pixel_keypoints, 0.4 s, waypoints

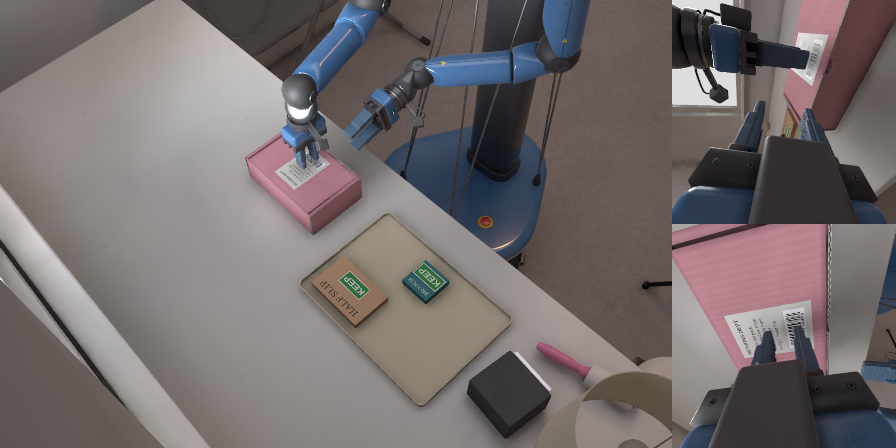R -69 -159 1728, 4 57 82, 75 -56 35, 28. L 43 -203 1701, -70 71 -8, 27 38 89, 50. Base. Camera 1455, -8 -54 -84

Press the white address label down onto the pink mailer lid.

R456307477442376470469354481 L553319500521381502513358498 B501501500
